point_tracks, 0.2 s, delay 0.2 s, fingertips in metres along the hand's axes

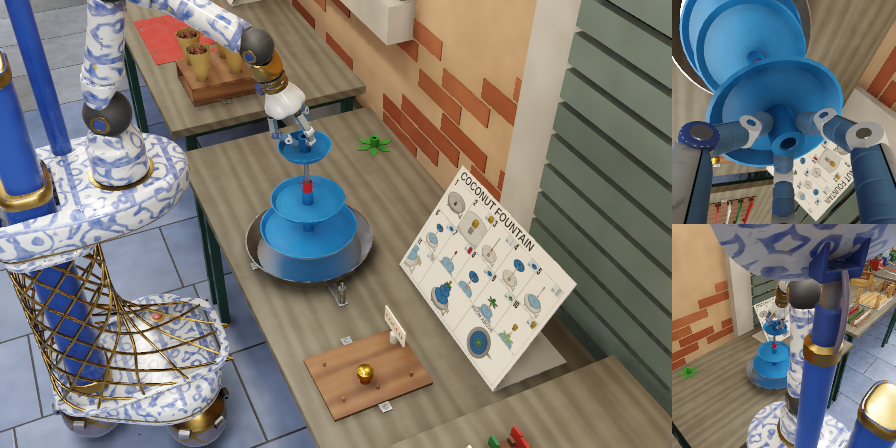R -75 -192 1677, 35 67 66, 92 -37 -12, 23, tips 0 -19 146, 16 9 145, -18 10 146. Base. Camera 2046, 0 -75 -66
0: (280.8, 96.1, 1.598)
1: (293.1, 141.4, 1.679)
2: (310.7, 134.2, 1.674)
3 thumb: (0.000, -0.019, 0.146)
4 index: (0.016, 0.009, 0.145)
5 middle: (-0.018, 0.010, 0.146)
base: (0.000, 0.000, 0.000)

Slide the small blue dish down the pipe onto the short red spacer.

0: (282.9, 99.1, 1.606)
1: (297.4, 143.1, 1.686)
2: (308.8, 138.6, 1.683)
3 thumb: (0.000, -0.005, 0.140)
4 index: (0.000, 0.001, 0.137)
5 middle: (0.000, 0.000, 0.136)
